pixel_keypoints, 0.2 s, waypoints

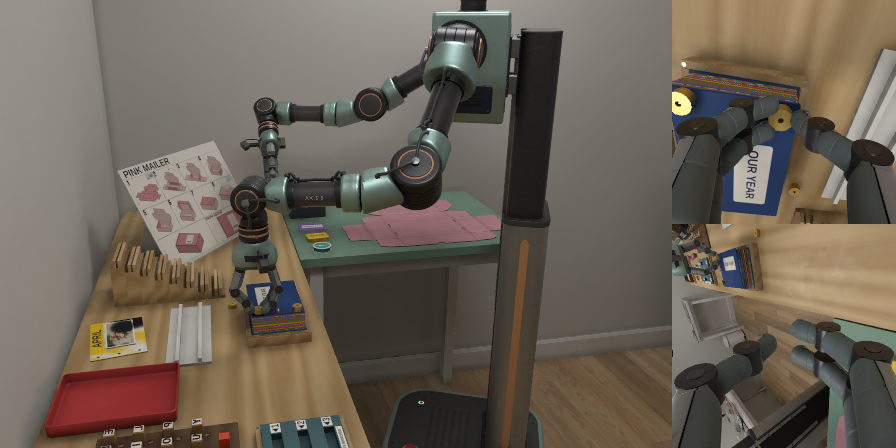R -179 -135 1760, 13 85 -52, -9 53 84, 10, tips 0 -14 146, 12 13 146, -12 13 146. L -161 168 1286, 1 94 33, -95 11 -29, 10, tips 0 14 145, 12 -12 146, -12 -14 146. Base. Camera 668, -1 -94 -33

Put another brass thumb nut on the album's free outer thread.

R433378500436423502436431498t500500500i500500500m500500500 L418536498415622493428613505t500502500i500497500m500497500 B500500500
